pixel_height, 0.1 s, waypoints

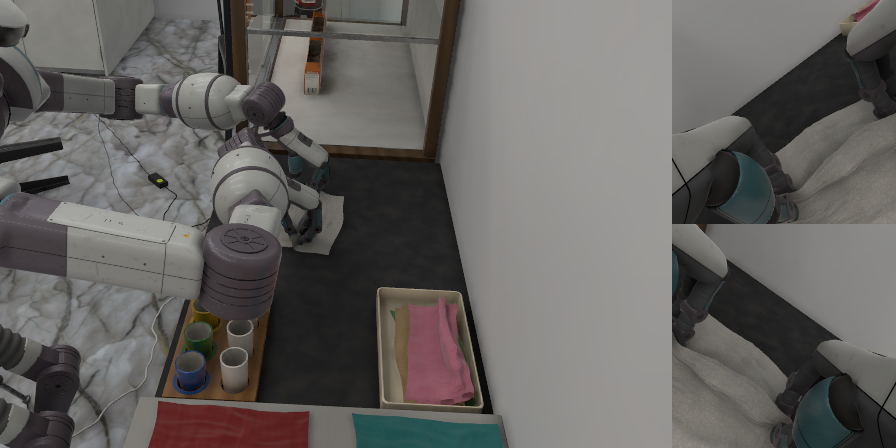R -41 902 1211, 1 100 0, 100 -1 1, 0, tips 23 47 152, 32 65 154, 7 64 153. L -25 903 1390, 1 100 -1, -99 1 14, 0, tips 23 -47 155, 31 -64 155, 6 -61 154. Base. Camera 927, 3 58 81, 100 -5 0

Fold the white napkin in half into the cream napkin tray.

R298229035501500500500t501522492i497483493m500492497 L307188035500500501500t502467486i497521490m501508496 B500500500
